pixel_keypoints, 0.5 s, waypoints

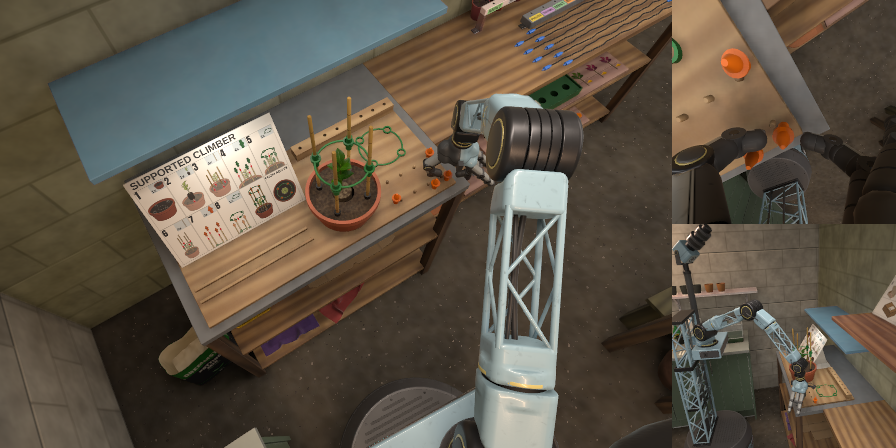R 350 -153 1360, 2 43 90, 100 4 -4, 40, tips 0 -33 157, 30 125 156, 0 30 160, -30 124 157. Base. Camera 2051, -3 -43 -90

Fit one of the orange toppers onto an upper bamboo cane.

R619392500603425500618426500t500507501i500500500m500492500r500500500 B500500500
